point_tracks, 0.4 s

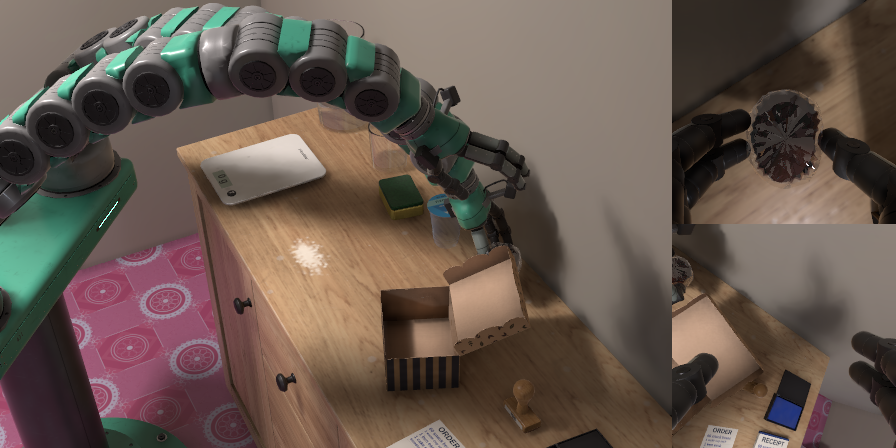R 216 -57 1482, 70 54 47, 64 -18 -75, 93, tips 0 -56 146, 12 54 147, -12 54 147. L 277 50 1776, 47 74 48, -20 62 -76, 46, tips 0 33 145, 12 -31 146, -12 -31 146. Camera 1234, -6 -78 -62
0: (431.7, 133.9, 1.425)
1: (458.6, 190.8, 1.524)
2: (518.1, 174.0, 1.439)
3: (0.000, -0.056, 0.146)
4: (0.012, 0.054, 0.147)
5: (-0.012, 0.054, 0.147)
10: (469.0, 199.7, 1.718)
11: (496.3, 265.3, 1.751)
12: (499.6, 240.1, 1.801)
13: (0.000, 0.033, 0.145)
14: (0.012, -0.031, 0.146)
15: (-0.012, -0.031, 0.146)

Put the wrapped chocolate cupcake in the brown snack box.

0: (431.6, 133.9, 1.425)
1: (458.5, 190.8, 1.524)
2: (518.1, 174.0, 1.439)
10: (448.1, 153.5, 1.708)
11: (474.6, 218.7, 1.745)
12: (479.2, 200.2, 1.783)
13: (0.000, 0.028, 0.145)
14: (0.012, -0.027, 0.146)
15: (-0.012, -0.027, 0.146)
